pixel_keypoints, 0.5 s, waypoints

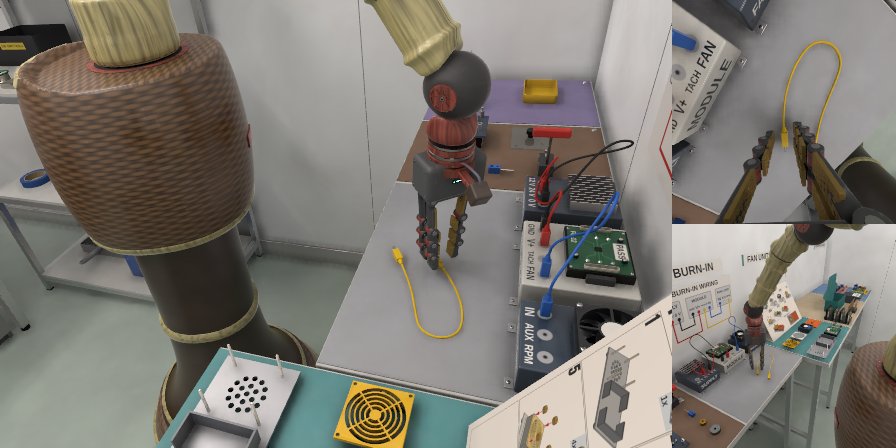R 170 40 773, 7 76 64, -94 27 -21, 29. Base. Camera 541, -10 -81 -58

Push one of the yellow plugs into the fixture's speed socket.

R607458519611542513594550518 B500500500
